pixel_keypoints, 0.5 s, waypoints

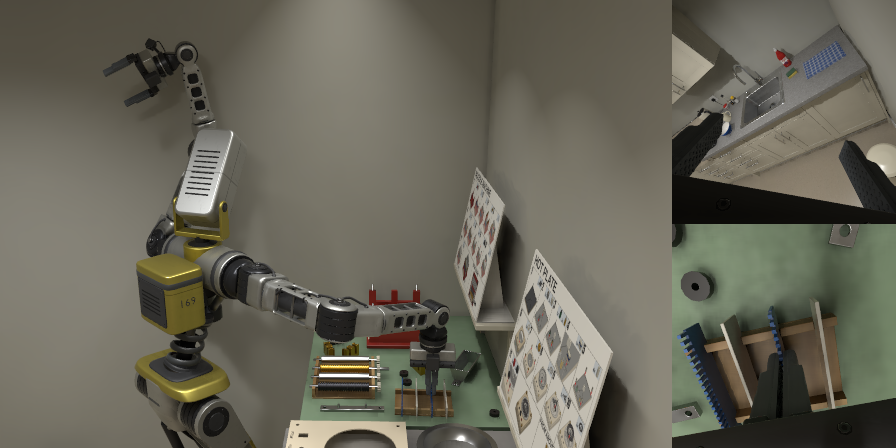R 241 419 1753, 1 95 30, 100 2 -9, 2. L -600 -377 1905, -88 47 -6, 22 53 82, 110. Base. Camera 1806, -1 -96 -29

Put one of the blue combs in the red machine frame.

R595668498590732498596733498 L322266500 B500500500
